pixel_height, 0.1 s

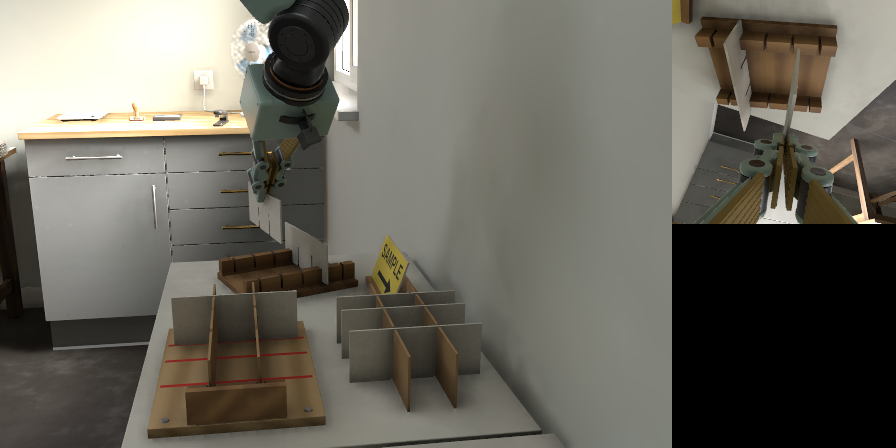R -120 253 1184, -25 75 61, -92 1 -39, 2. Base. Camera 433, 0 26 97, 100 1 0

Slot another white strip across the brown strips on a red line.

R260185189501524501499 B500500500
